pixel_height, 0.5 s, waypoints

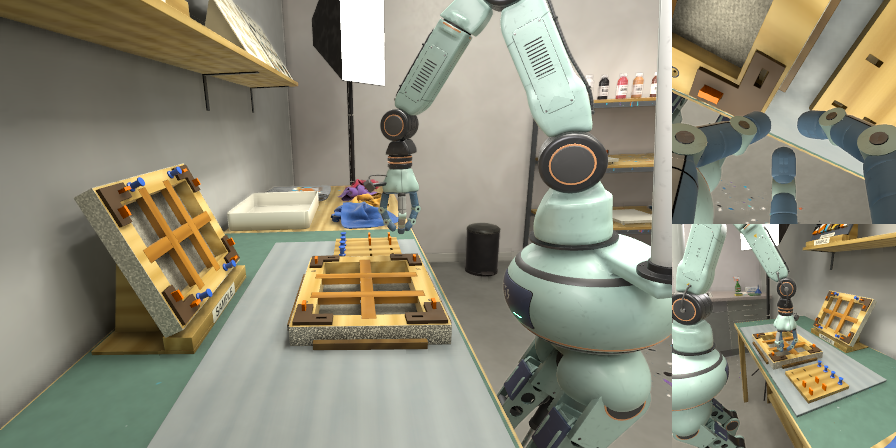R 153 274 981, 1 100 -1, 6 1 100, 22, tips 0 -19 146, 17 10 146, -16 9 147. Base. Camera 398, -1 26 97, 100 4 0

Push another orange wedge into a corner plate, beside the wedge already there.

R389227080500499501501t500500500i500500500m500500500 B500500500
